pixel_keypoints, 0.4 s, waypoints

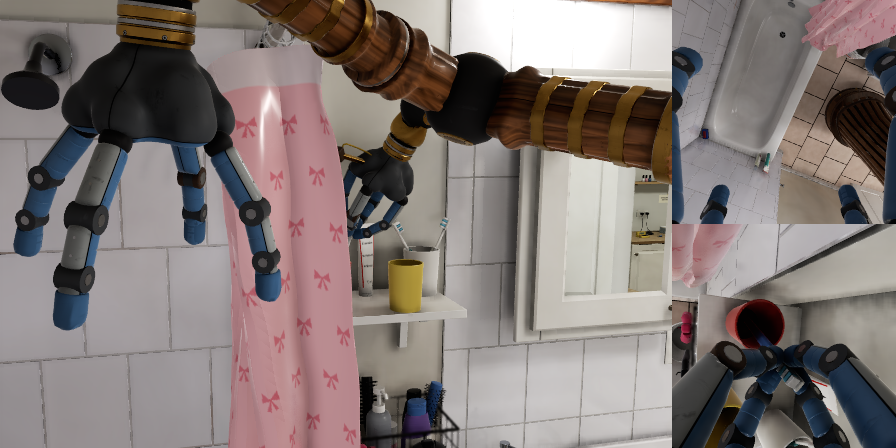R 34 6 1240, -44 78 45, 41 -27 87, 9, tips 0 -13 178, 12 0 179, 0 16 179, -15 -1 179. L -165 31 528, -13 96 25, 17 -23 96, 195, tips 0 110 179, 110 0 179, 0 -110 179, -110 0 179. Camera 338, 0 -99 -13

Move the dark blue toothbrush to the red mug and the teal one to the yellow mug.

R543440501512515499518508503t500498500i503500500m500503500r498500500 L318344498359507499239618498
